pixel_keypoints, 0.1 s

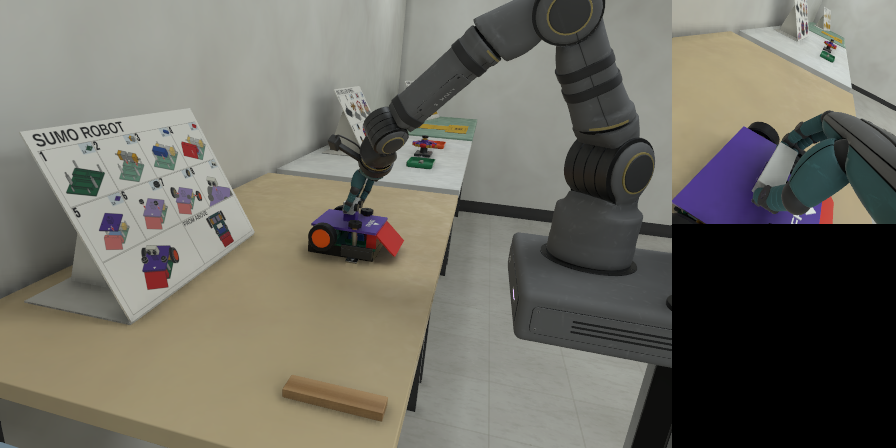R 33 -41 1004, -40 82 40, 33 -28 90, 42, tips 14 11 104, 17 65 105, 4 65 105. Base. Camera 378, 5 -95 -32

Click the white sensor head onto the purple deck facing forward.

R540395500511475506518467494t500499500i500499500m500499500 B500500500
